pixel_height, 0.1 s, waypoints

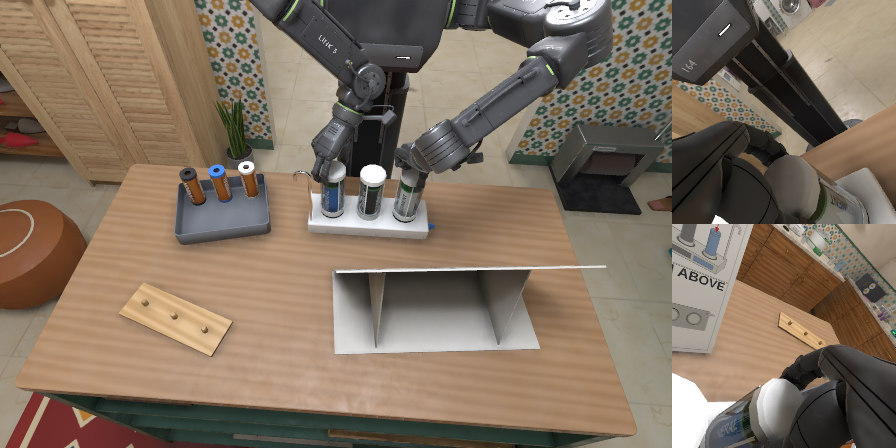R 3 605 588, -1 100 0, -68 0 -74, 51, tips 14 7 104, 20 70 105, 5 71 105, -9 36 47, -18 35 43. L 179 605 578, 1 100 1, 18 1 -98, 51, tips 14 -6 105, 20 -70 105, 5 -70 105, -9 -36 47, -18 -35 43. Base. Camera 775, 1 80 59, 100 -2 0

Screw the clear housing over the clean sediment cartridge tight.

R332171169501446499506t500496500i500503500m500504500r501499501l500500500 L412175170500447500506t501502500i500497500m500496500r500501501l501501501 B500501500
